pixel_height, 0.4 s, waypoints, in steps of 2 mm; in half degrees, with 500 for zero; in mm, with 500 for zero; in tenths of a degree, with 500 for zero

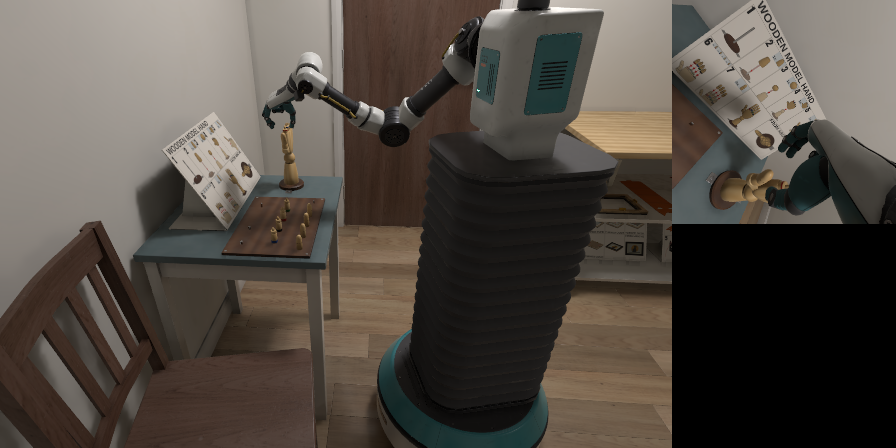R -186 376 1325, 0 93 37, -100 -3 8, 49, tips 15 15 125, 23 79 125, 6 78 125, -10 41 66, -21 39 60. Base. Camera 1366, -1 50 87, 100 2 0

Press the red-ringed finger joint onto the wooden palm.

R279139486452483493501t500500500i500500500m500500501l500500500 B500500500
